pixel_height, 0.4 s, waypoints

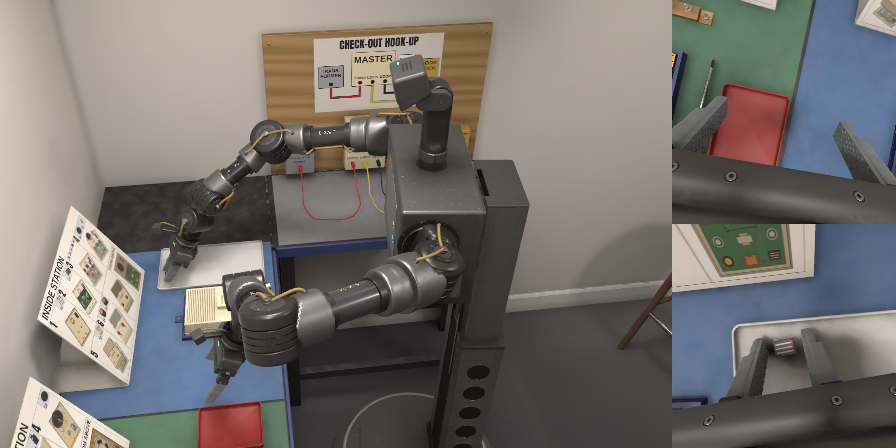R -490 1361 1446, -49 86 -13, -26 0 97, 36. L -279 1228 967, -47 88 -7, -14 0 99, 110. Base. Camera 1382, 0 63 78, 100 0 0

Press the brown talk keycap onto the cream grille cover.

R167272021500500500464 L210375154
